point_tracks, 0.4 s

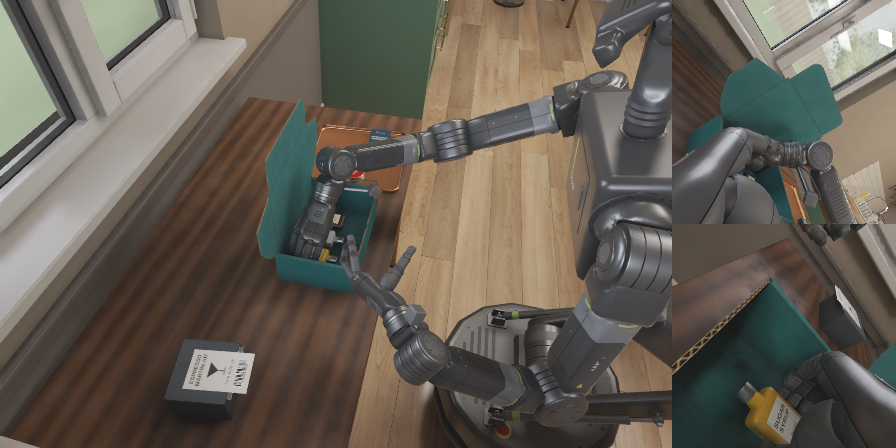R -51 71 1097, -19 67 72, -25 67 -70, 42, tips 15 16 124, 21 72 125, 4 72 126, -13 72 121, -27 67 110. L 85 44 898, 24 -79 56, 97 14 -20, 96, tips 15 12 123, 21 -106 124, 4 -106 125, -13 -107 122, -28 -104 102. Base. Camera 1590, -2 -69 -73
0: (322.1, 218.6, 1.011)
1: (316.8, 244.1, 1.118)
2: (309.2, 263.0, 1.075)
3: (0.015, 0.016, 0.124)
4: (0.021, 0.072, 0.125)
5: (0.004, 0.072, 0.126)
6: (-0.013, 0.072, 0.121)
7: (-0.027, 0.067, 0.110)
10: (366.9, 301.4, 0.831)
11: (409.6, 250.5, 0.886)
12: (349.7, 241.2, 0.910)
13: (0.015, 0.012, 0.123)
14: (0.021, -0.106, 0.124)
15: (0.004, -0.106, 0.125)
16: (-0.013, -0.107, 0.122)
17: (-0.028, -0.104, 0.102)
base: (0.000, 0.000, 0.000)

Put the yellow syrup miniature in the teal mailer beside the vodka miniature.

0: (324.9, 194.4, 0.975)
1: (319.7, 221.5, 1.087)
2: (310.4, 243.0, 1.037)
3: (0.015, 0.010, 0.124)
4: (0.021, 0.079, 0.126)
5: (0.004, 0.079, 0.126)
6: (-0.012, 0.079, 0.121)
7: (-0.027, 0.076, 0.110)
10: (367.0, 301.3, 0.830)
11: (409.7, 250.5, 0.886)
12: (349.8, 241.1, 0.910)
